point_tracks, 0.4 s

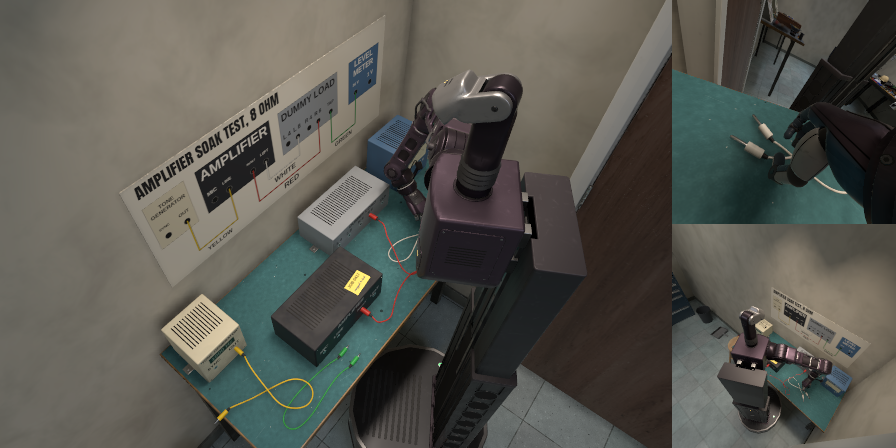R 295 -26 1532, 27 54 80, 51 62 -59, 13, tips 14 22 91, 14 57 92, 5 37 62, -8 34 55, -18 33 50. Base. Camera 1234, -2 -63 -78
0: (419.8, 193.7, 1.436)
1: (421.3, 212.1, 1.542)
2: (427.5, 218.1, 1.522)
3: (0.014, 0.022, 0.091)
4: (0.014, 0.057, 0.092)
5: (0.005, 0.037, 0.062)
6: (-0.008, 0.034, 0.055)
7: (-0.018, 0.033, 0.050)
base: (0.000, 0.000, 0.000)

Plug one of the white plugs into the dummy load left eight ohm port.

0: (423.0, 196.5, 1.465)
1: (426.0, 216.4, 1.564)
2: (430.1, 220.2, 1.551)
3: (0.015, 0.028, 0.089)
4: (0.015, 0.052, 0.090)
5: (0.005, 0.037, 0.061)
6: (-0.008, 0.034, 0.054)
7: (-0.018, 0.033, 0.049)
